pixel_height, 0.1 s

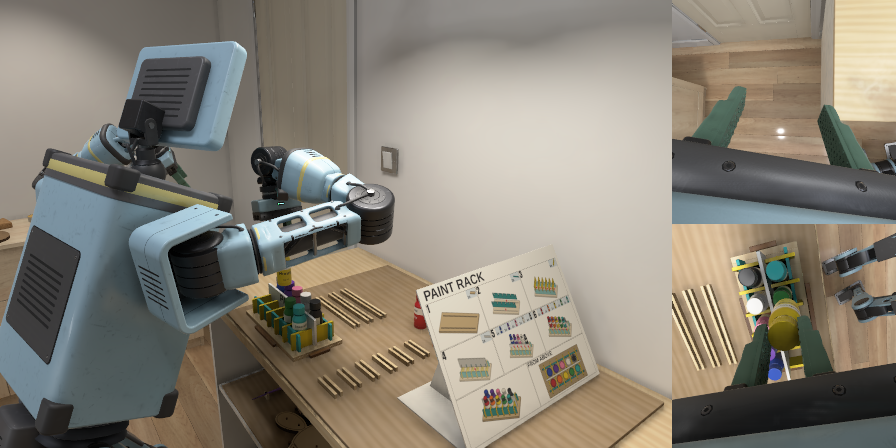R -135 394 1056, 11 98 -18, -83 -1 -55, 27. L -490 313 1454, 38 82 43, 38 29 -88, 70. Base. Camera 651, 0 30 95, 100 1 0

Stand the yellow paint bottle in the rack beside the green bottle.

R278248241500500499474 L183179339500500500500
